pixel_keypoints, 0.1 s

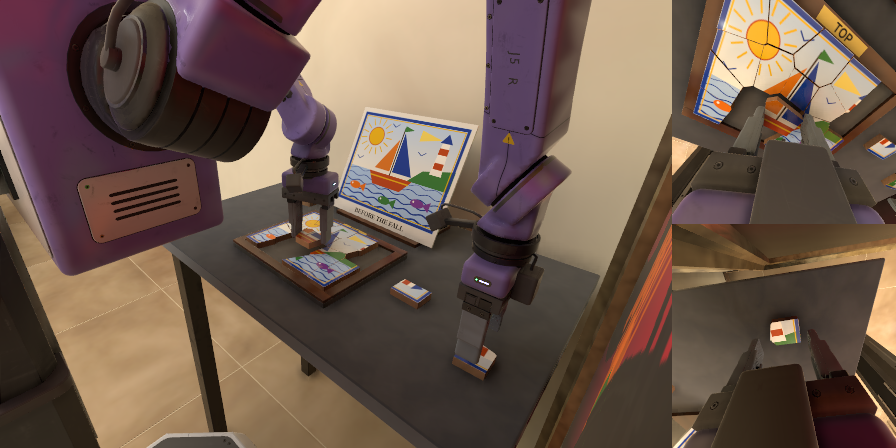R 187 142 472, -2 90 44, -65 33 -69, 65. L -49 17 711, -2 90 44, 92 19 -35, 53. Base. Camera 1179, 2 -90 -44

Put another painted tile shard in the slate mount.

R660546504652640503628692503 L473426502489518504459508500 B500500500
